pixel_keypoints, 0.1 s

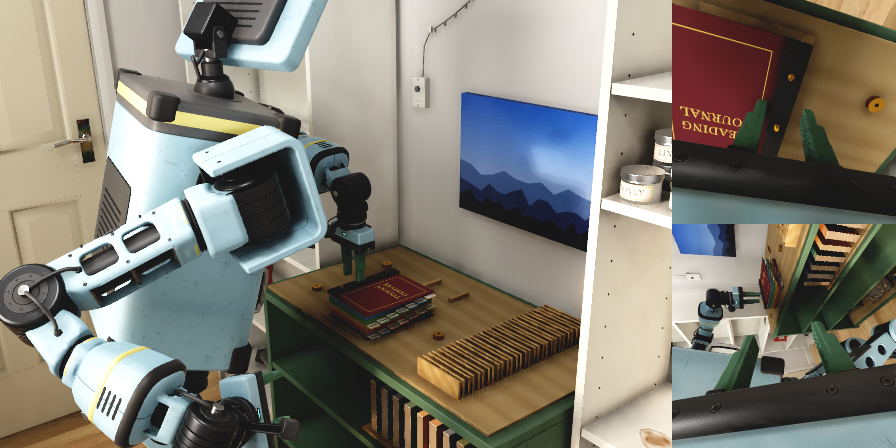R -90 269 1140, 37 -2 93, 18 98 -6, 60. L 42 116 1755, 4 94 34, -58 -26 77, 38. Base. Camera 817, -4 -94 -34

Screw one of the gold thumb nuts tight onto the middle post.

R403788500 L520487516512553513531560519 B500500500
